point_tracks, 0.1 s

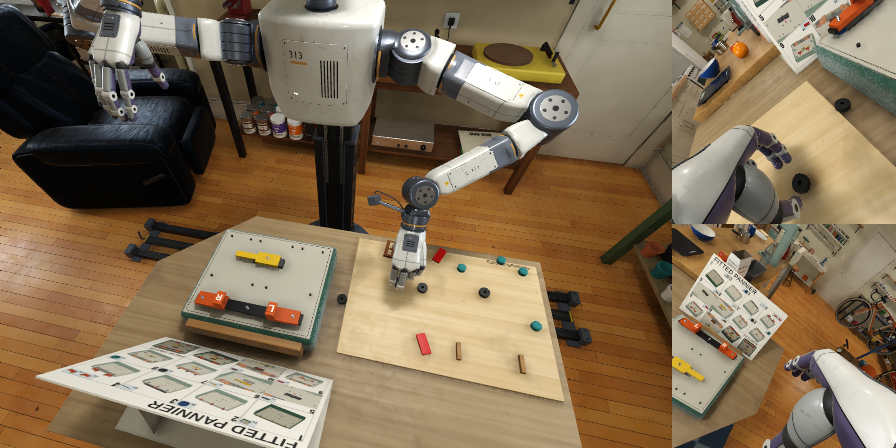R -368 -245 609, 1 62 78, -21 77 -61, 96, tips 15 -12 123, 21 106 124, 4 106 125, -13 107 122, -28 104 102. L 158 127 810, 1 62 78, 21 -77 61, 41, tips 15 -19 124, 23 -74 125, 7 -75 125, -10 -40 66, -21 -39 59. Base. Camera 772, -1 -62 -78
0: (110.9, 28.9, 0.515)
1: (162.1, 82.6, 0.644)
2: (127.6, 113.7, 0.573)
3: (0.015, -0.012, 0.123)
4: (0.021, 0.106, 0.124)
5: (0.004, 0.106, 0.125)
6: (-0.013, 0.107, 0.122)
7: (-0.028, 0.104, 0.102)
10: (403.5, 245.8, 0.716)
11: (397.0, 262.1, 0.828)
12: (394.8, 282.3, 0.791)
13: (0.015, -0.019, 0.124)
14: (0.023, -0.074, 0.125)
15: (0.007, -0.075, 0.125)
16: (-0.010, -0.040, 0.066)
17: (-0.021, -0.039, 0.059)
base: (0.000, 0.000, 0.000)

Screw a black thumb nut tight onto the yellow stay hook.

0: (111.0, 29.2, 0.515)
1: (162.2, 82.8, 0.644)
2: (127.7, 114.0, 0.574)
10: (401.3, 252.3, 0.736)
11: (395.3, 267.6, 0.848)
12: (393.2, 287.5, 0.811)
13: (0.015, -0.020, 0.124)
14: (0.023, -0.075, 0.125)
16: (-0.010, -0.040, 0.065)
17: (-0.021, -0.039, 0.058)
